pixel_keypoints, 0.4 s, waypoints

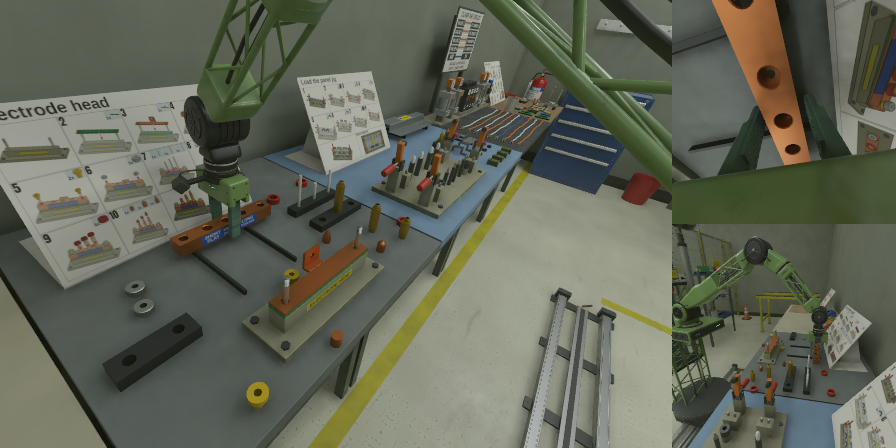R -244 12 715, -12 83 55, -79 -42 46, 50. Base. Camera 446, 12 -83 -55

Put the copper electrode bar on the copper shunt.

R386434499394511513386502487 B500500500
